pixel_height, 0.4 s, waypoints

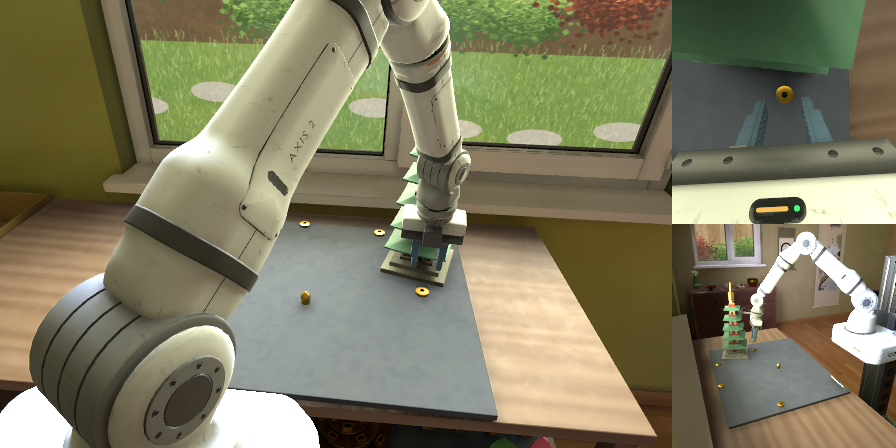R 190 506 708, 3 99 16, 98 0 -20, 36. Base. Camera 600, 1 51 86, 100 -2 0

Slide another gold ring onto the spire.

R421288027500500500500 B500500500
